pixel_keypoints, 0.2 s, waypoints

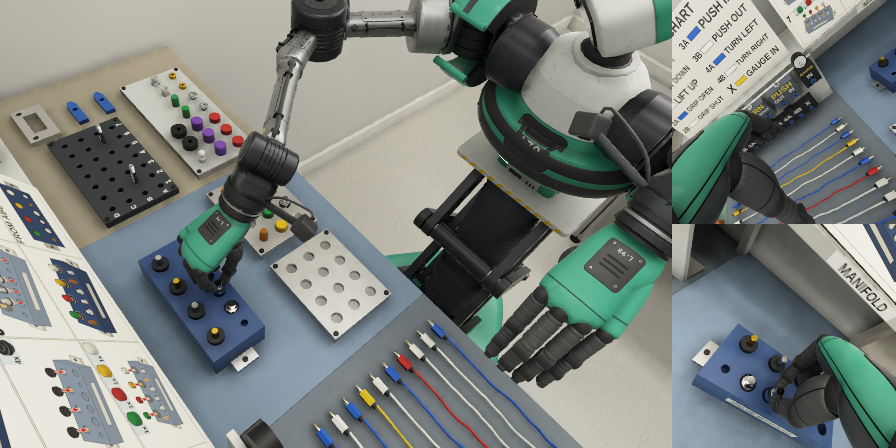R -181 88 707, -13 58 81, -74 49 -47, 0, tips 15 35 124, 16 57 126, 7 44 66, -10 41 58, -22 41 53. L 209 103 497, -13 58 80, 74 -48 47, 96, tips 15 12 123, 21 -106 124, 4 -106 125, -13 -107 122, -28 -104 102. Base. Camera 727, 13 -58 -80

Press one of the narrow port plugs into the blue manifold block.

R374520501385580499377589502t500507498i501493498m500500500r500500500l500500500 L756555500 B500500500
